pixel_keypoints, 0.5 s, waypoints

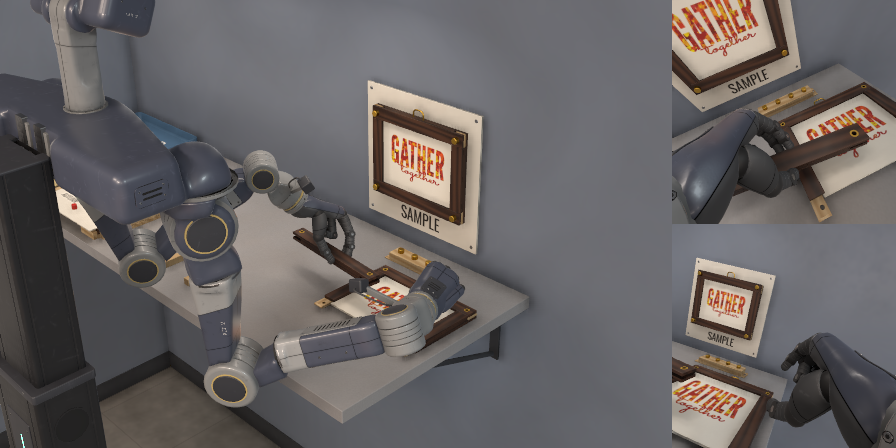R 167 121 1718, 7 27 96, 57 -81 18, 27, tips 15 17 124, 15 76 125, 6 43 74, -10 40 66, -21 39 60. L 5 60 1950, 26 95 17, -78 31 -55, 23, tips 15 -26 125, 24 -64 126, 7 -64 125, -11 -42 56, -22 -42 51. Base. Camera 1964, -3 -89 -46

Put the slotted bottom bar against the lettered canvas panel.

R593578500586613500598585500t501500500i500500500m500500499r500500500l500500500 L498527439510619442521611439t502483496i498508498m499506498r500500500l500500500 B500500500
